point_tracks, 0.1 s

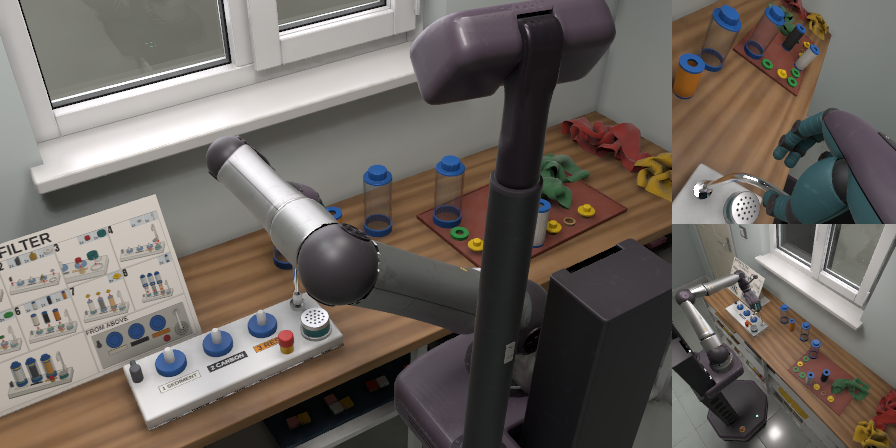R -69 17 1333, 4 79 61, 87 -32 37, 31, tips 15 23 124, 23 70 125, 6 70 125, -10 40 66, -22 39 59. Base. Camera 1868, -4 -79 -61
0: (292.8, 177.9, 1.260)
1: (285.2, 236.6, 1.324)
2: (310.1, 227.4, 1.343)
3: (0.015, 0.023, 0.124)
4: (0.023, 0.070, 0.125)
5: (0.006, 0.070, 0.125)
6: (-0.010, 0.040, 0.066)
7: (-0.022, 0.039, 0.059)
base: (0.000, 0.000, 0.000)

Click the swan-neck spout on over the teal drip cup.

0: (294.0, 180.8, 1.259)
1: (287.6, 239.0, 1.324)
2: (310.0, 230.7, 1.341)
3: (0.015, 0.028, 0.124)
4: (0.023, 0.066, 0.125)
5: (0.006, 0.066, 0.125)
7: (-0.021, 0.039, 0.059)
